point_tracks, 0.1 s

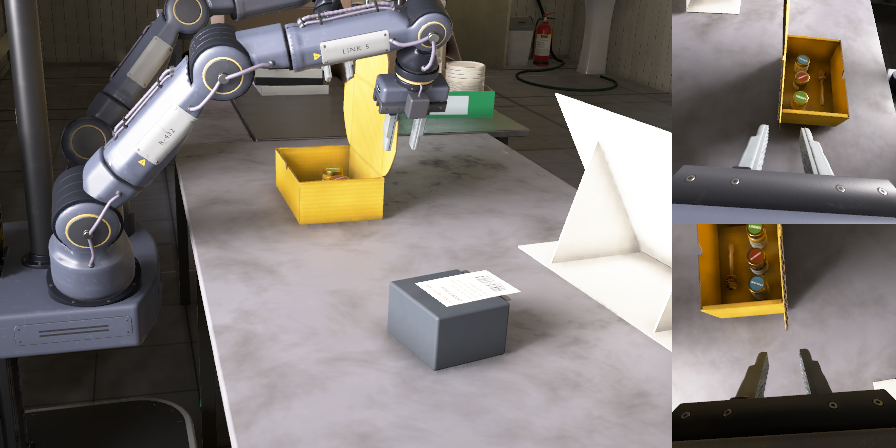R 109 -138 1420, -12 74 66, 97 -6 24, 36. L 6 -315 1784, 14 94 -32, -97 6 -24, 36. Base. Camera 532, 2 -94 -35
0: (412.8, 79.7, 1.341)
1: (384.1, 141.3, 1.413)
2: (415.8, 139.9, 1.427)
10: (330.2, 24.5, 1.822)
11: (325.1, 73.7, 1.777)
12: (350.9, 73.2, 1.790)
base: (0.000, 0.000, 0.000)

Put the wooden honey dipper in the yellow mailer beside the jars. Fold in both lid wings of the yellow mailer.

0: (409.2, 75.6, 1.357)
1: (382.4, 139.2, 1.424)
2: (413.9, 137.8, 1.438)
10: (331.3, 29.1, 1.818)
11: (326.0, 78.9, 1.773)
12: (351.9, 78.4, 1.787)
